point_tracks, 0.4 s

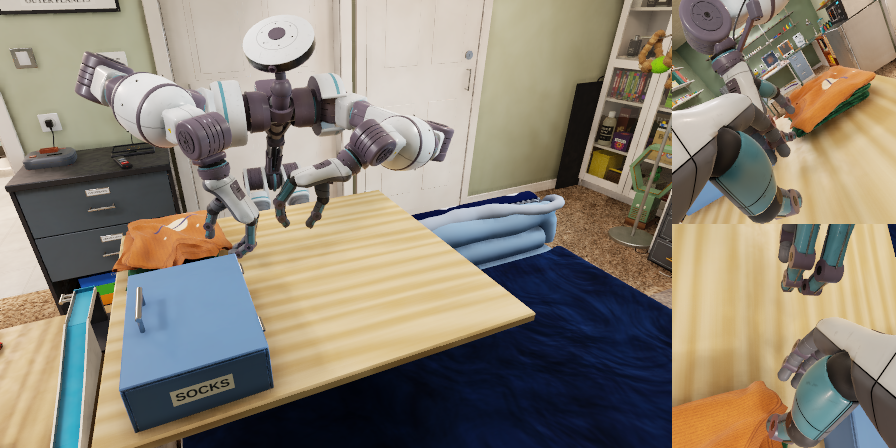R -259 36 956, -46 74 50, 86 51 4, 46, tips 21 25 153, 30 91 155, 6 92 154. L -91 -12 988, -30 90 33, 88 13 46, 45, tips 22 -25 153, 30 -90 154, 6 -91 154. Base. Camera 1407, -2 -89 -46
0: (240.9, 199.1, 0.896)
1: (210.6, 231.5, 0.955)
2: (235.6, 246.0, 0.958)
3: (0.021, 0.025, 0.153)
4: (0.030, 0.091, 0.155)
5: (0.006, 0.092, 0.154)
10: (310.9, 170.8, 0.948)
11: (309.2, 219.6, 1.003)
12: (284.0, 216.0, 0.973)
13: (0.022, -0.025, 0.153)
14: (0.030, -0.090, 0.154)
15: (0.006, -0.091, 0.154)
base: (0.000, 0.000, 0.000)

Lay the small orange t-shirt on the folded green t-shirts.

0: (239.9, 204.6, 0.897)
1: (210.3, 234.2, 0.962)
2: (234.1, 250.2, 0.961)
3: (0.021, 0.024, 0.154)
4: (0.030, 0.091, 0.154)
5: (0.005, 0.092, 0.154)
10: (310.9, 170.9, 0.948)
11: (309.3, 219.6, 1.003)
12: (284.0, 216.0, 0.973)
